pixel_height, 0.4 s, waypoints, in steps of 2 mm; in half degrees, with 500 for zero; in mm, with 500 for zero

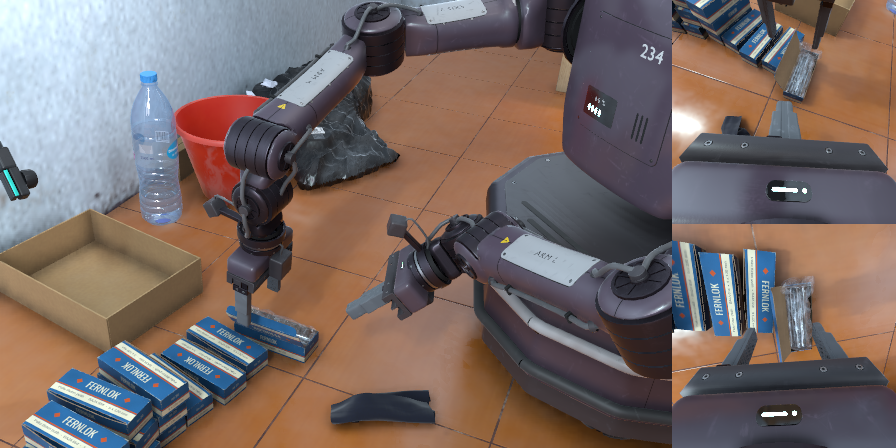R -94 688 906, -5 99 15, 46 -11 88, 76. L 56 675 873, -73 67 12, 16 0 99, 0. Camera 798, 2 52 86, 100 -4 0

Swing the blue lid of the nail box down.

R261308042500501486492 L355308061500500500500
